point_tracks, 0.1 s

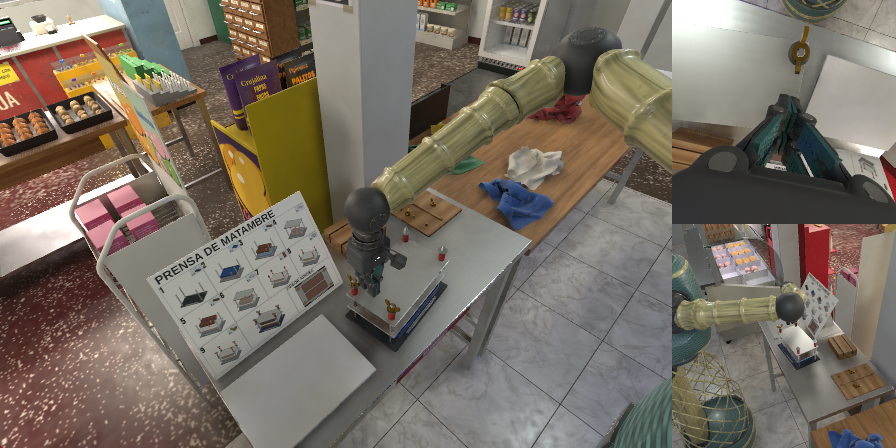R 77 141 843, 8 73 68, -77 48 -42, 0. Base. Camera 1722, -8 -72 -69
0: (367.3, 249.0, 0.761)
1: (371.4, 281.7, 0.847)
2: (365.1, 286.5, 0.839)
base: (0.000, 0.000, 0.000)

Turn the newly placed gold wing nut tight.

0: (349.1, 255.8, 0.752)
1: (355.4, 288.4, 0.838)
2: (348.9, 293.2, 0.830)
